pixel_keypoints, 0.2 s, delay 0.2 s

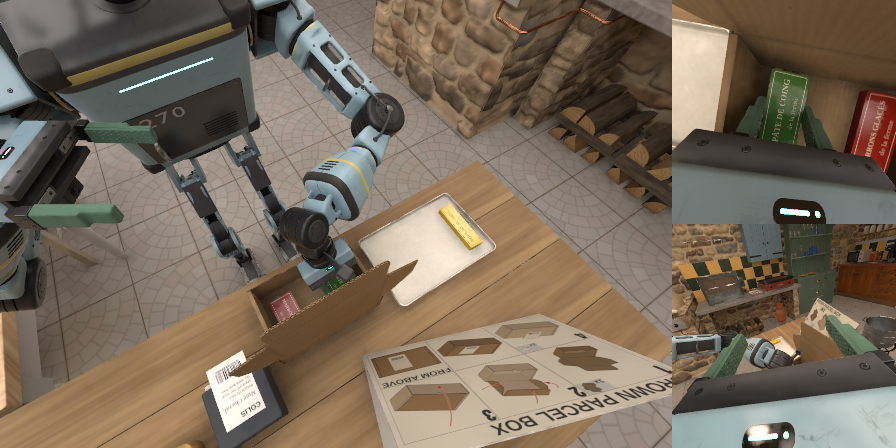R -233 -60 340, 100 0 6, 4 82 -57, 110. L 17 150 699, 37 69 63, -85 53 -8, 49. Camera 1508, -2 -48 -88

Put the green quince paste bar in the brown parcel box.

R178418500 L487552524493613521521586522
